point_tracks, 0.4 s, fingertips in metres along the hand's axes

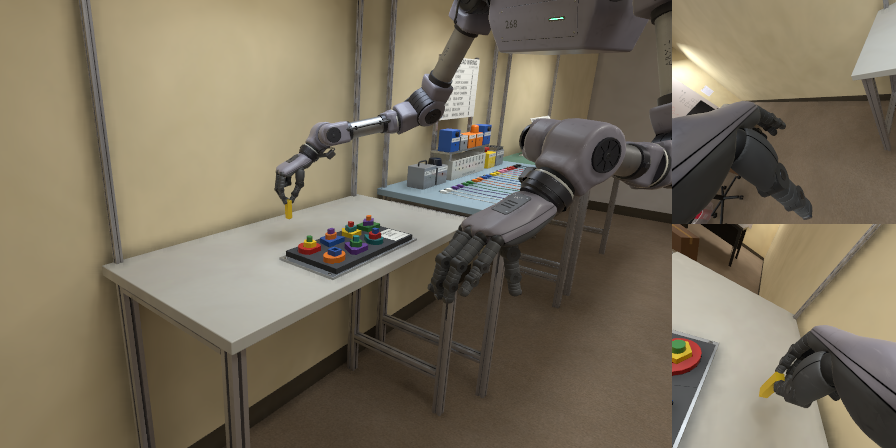R -141 -74 1387, -9 96 26, -89 4 -46, 1, tips 15 39 123, 22 61 126, 5 49 123, -12 41 58, -27 39 53. L 190 85 620, -12 97 23, 96 5 27, 96, tips 15 12 123, 26 -105 124, 5 -106 125, -16 -106 122, -40 -102 103. Base. Camera 1340, 2 -95 -31
0: (290.7, 158.4, 1.355)
1: (291.2, 198.2, 1.391)
2: (284.6, 198.3, 1.382)
3 thumb: (0.015, 0.039, 0.123)
4 index: (0.022, 0.061, 0.126)
5 middle: (0.005, 0.049, 0.123)
6 ring: (-0.012, 0.041, 0.058)
7 little: (-0.027, 0.039, 0.053)
10: (494.1, 198.8, 0.592)
11: (513.5, 286.9, 0.636)
12: (437.6, 285.5, 0.604)
13 thumb: (0.015, 0.012, 0.123)
14 index: (0.026, -0.105, 0.124)
15 middle: (0.005, -0.106, 0.125)
16 ring: (-0.016, -0.106, 0.122)
17 little: (-0.040, -0.102, 0.103)
base: (0.000, 0.000, 0.000)

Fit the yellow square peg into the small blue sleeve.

0: (312.9, 163.6, 1.266)
1: (312.3, 206.2, 1.299)
2: (305.9, 206.3, 1.290)
3 thumb: (0.019, 0.063, 0.112)
4 index: (0.020, 0.043, 0.119)
5 middle: (0.005, 0.043, 0.120)
6 ring: (-0.012, 0.042, 0.056)
7 little: (-0.027, 0.040, 0.051)
10: (494.3, 198.7, 0.592)
11: (513.6, 286.9, 0.635)
12: (437.7, 285.4, 0.604)
